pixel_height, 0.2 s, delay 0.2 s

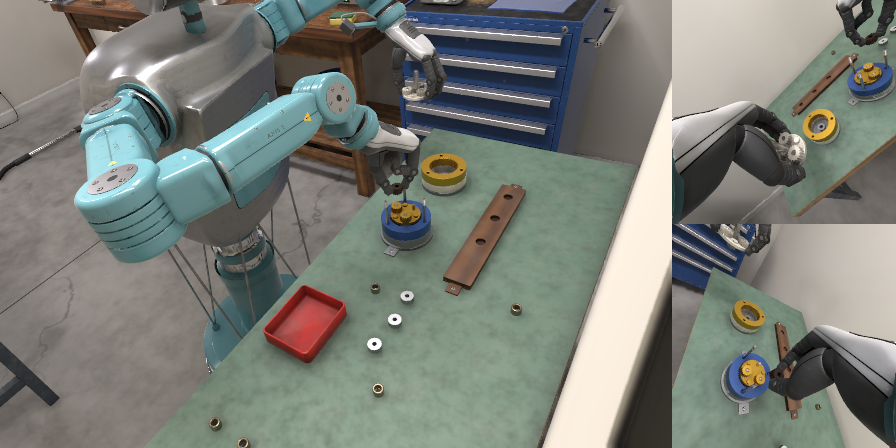R 37 472 629, 0 100 0, 94 0 34, 6, tips 15 32 124, 16 62 125, 7 45 63. L 105 438 896, 0 100 -1, -79 1 61, 48, tips 16 -14 124, 24 -77 125, 7 -78 125. Base. Camera 606, -9 65 75, 99 14 0

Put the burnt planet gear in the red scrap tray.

R353221132500525501494t501511497i501489497m500500500 L415090168500500500485t501483497i499509499m500510498 B500500500
